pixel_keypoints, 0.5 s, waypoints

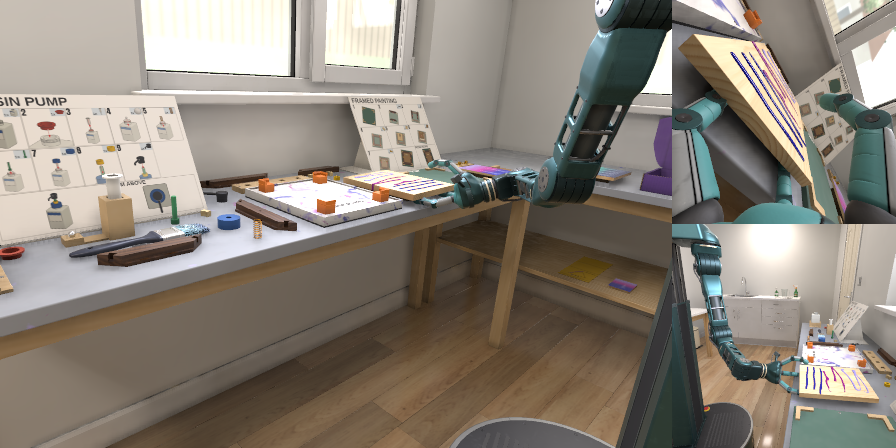R 276 -113 1299, -72 -21 67, 61 -65 45, 117, tips 0 -73 152, 47 27 153, -63 36 153. Base. Camera 1086, 5 -95 -31

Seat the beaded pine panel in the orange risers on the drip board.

R625448510574461507601416511t500501500i501500500m499500499 B500500500
